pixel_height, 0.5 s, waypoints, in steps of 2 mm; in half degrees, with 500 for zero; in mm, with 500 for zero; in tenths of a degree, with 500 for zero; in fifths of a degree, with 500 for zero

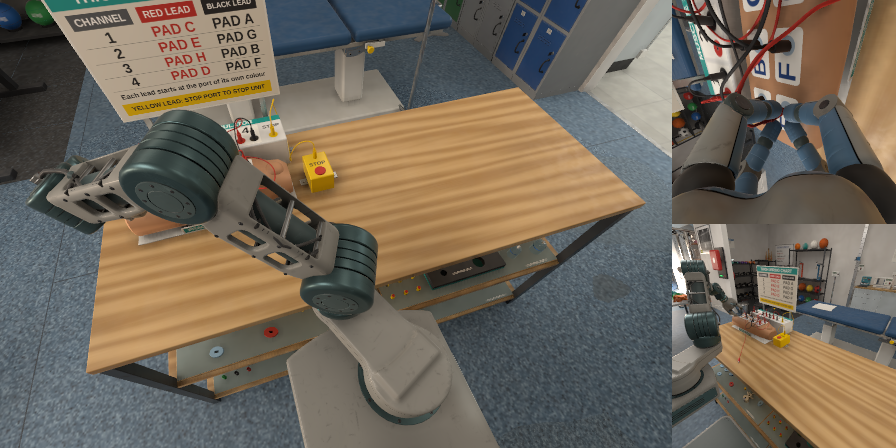R -447 581 475, -18 80 57, -50 43 -75, 12, tips 0 -17 157, 12 0 154, 0 14 155, -18 0 157. Base. Head -18 56. Camera 1526, 0 83 56, 100 0 0

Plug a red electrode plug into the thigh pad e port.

R149196471500500500488t500507496i494500498m500494497r511500495 B500500500 E501500
